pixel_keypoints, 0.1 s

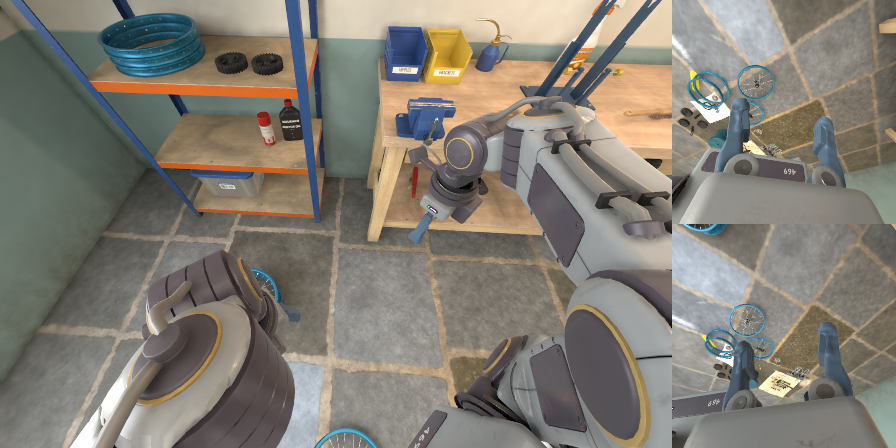R 176 -2 449, 0 54 84, 74 -56 36, 72. L -95 154 333, 0 54 84, 74 -56 36, 72. Base. Camera 1448, 0 -54 -84

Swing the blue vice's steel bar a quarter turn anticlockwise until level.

R619432508 L401638513 B500500500
